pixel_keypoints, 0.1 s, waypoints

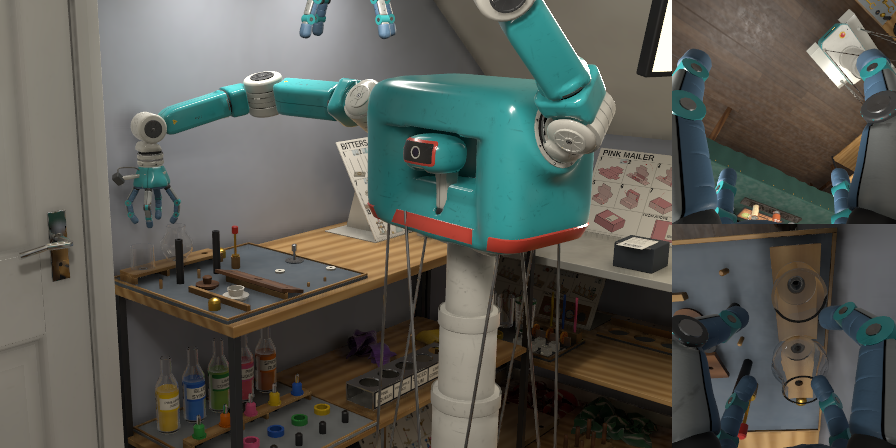R -425 -13 2077, 1 97 23, 2 -23 97, 73, tips 0 -43 123, 43 0 123, 0 43 123, -43 0 123. L 19 -266 1213, 0 97 24, -61 -19 77, 126, tips 0 73 123, 73 0 123, 0 -73 123, -73 0 123. Base. Camera 1493, 0 -97 -24

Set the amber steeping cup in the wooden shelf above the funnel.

R306435506304518504314502507t500500500i500500500m500500500 L513106500482207500547210500m500500500 B500500500
